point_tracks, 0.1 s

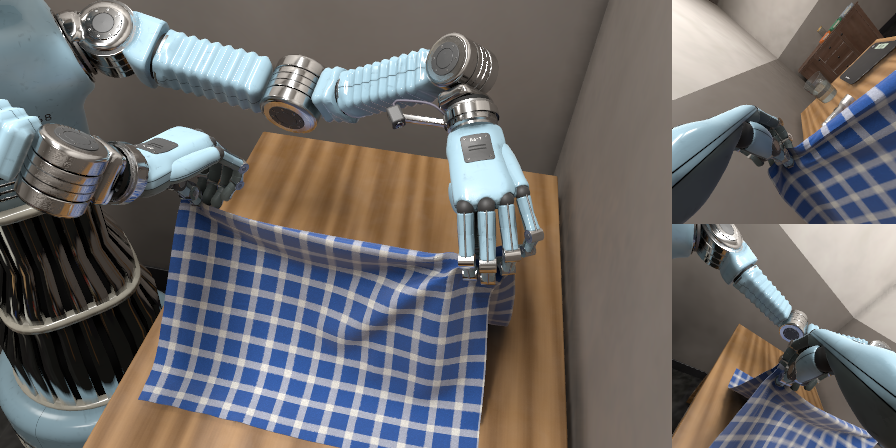R -178 -38 826, 9 68 73, 48 -67 57, 0, tips 18 85 125, 24 100 126, 8 94 128, -11 90 122, -28 93 106. L 168 46 744, 18 84 51, 4 -52 85, 0, tips 16 -78 127, 25 -92 127, 8 -94 128, -11 -90 123, -28 -93 106. Camera 752, 2 -74 -67
0: (173.1, 120.9, 0.738)
1: (193.4, 199.2, 0.820)
2: (202.6, 189.3, 0.832)
3: (0.018, 0.085, 0.125)
4: (0.024, 0.100, 0.126)
5: (0.008, 0.094, 0.128)
6: (-0.011, 0.090, 0.122)
7: (-0.028, 0.093, 0.106)
10: (470.4, 172.3, 0.683)
11: (476.9, 257.7, 0.753)
12: (479.6, 267.5, 0.735)
13: (0.016, -0.078, 0.127)
14: (0.025, -0.092, 0.127)
15: (0.008, -0.094, 0.128)
16: (-0.011, -0.090, 0.123)
17: (-0.028, -0.093, 0.106)

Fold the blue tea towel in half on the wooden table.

0: (149.5, 106.5, 0.696)
1: (176.5, 189.4, 0.779)
2: (186.5, 178.8, 0.790)
3: (0.018, 0.101, 0.116)
4: (0.023, 0.094, 0.124)
5: (0.006, 0.084, 0.125)
10: (464.5, 158.4, 0.644)
11: (474.7, 253.3, 0.707)
12: (477.3, 263.0, 0.689)
13: (0.017, -0.091, 0.122)
14: (0.023, -0.086, 0.126)
15: (0.006, -0.086, 0.126)
16: (-0.011, -0.091, 0.123)
17: (-0.027, -0.093, 0.106)
